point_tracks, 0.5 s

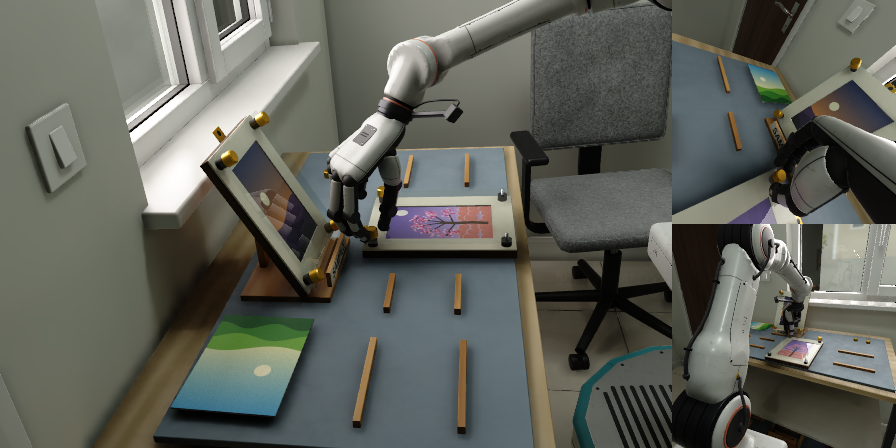R 64 3 1186, 11 87 49, -86 33 -38, 26, tips 21 43 177, 34 90 178, 9 90 178, -14 58 93, -30 55 85. Base. Camera 632, -10 -88 -47
0: (364.6, 163.7, 1.128)
1: (381.6, 220.6, 1.195)
2: (359.9, 229.1, 1.177)
3: (0.021, 0.043, 0.177)
4: (0.034, 0.090, 0.178)
5: (0.009, 0.090, 0.178)
6: (-0.014, 0.058, 0.093)
7: (-0.030, 0.055, 0.085)
base: (0.000, 0.000, 0.000)

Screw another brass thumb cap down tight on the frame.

0: (364.4, 164.0, 1.129)
1: (373.1, 219.1, 1.206)
2: (366.6, 231.8, 1.168)
3: (0.021, 0.042, 0.177)
5: (0.009, 0.091, 0.178)
6: (-0.014, 0.058, 0.094)
7: (-0.030, 0.056, 0.084)
